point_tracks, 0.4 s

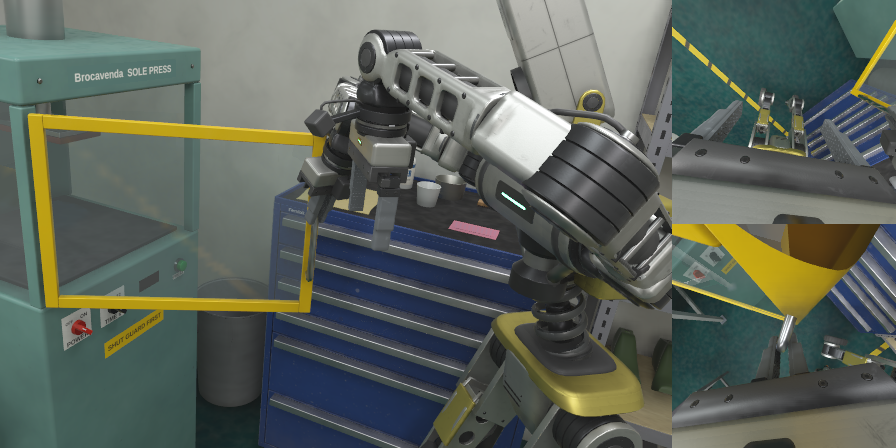R -36 -15 1031, -34 72 61, 78 -14 60, 12. L 42 -5 755, -10 91 41, -22 -42 88, 110. Camera 1436, 10 -93 -36
0: (337.8, 162.4, 0.957)
1: (307.9, 215.8, 1.021)
2: (322.2, 213.3, 1.040)
10: (379.0, 130.5, 0.705)
11: (354.7, 199.8, 0.812)
12: (381.0, 241.2, 0.697)

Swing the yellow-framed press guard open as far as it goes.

0: (337.8, 162.4, 0.957)
1: (300.9, 216.9, 1.012)
2: (328.8, 212.2, 1.049)
10: (379.1, 130.4, 0.705)
11: (354.7, 199.7, 0.812)
12: (381.0, 241.2, 0.697)
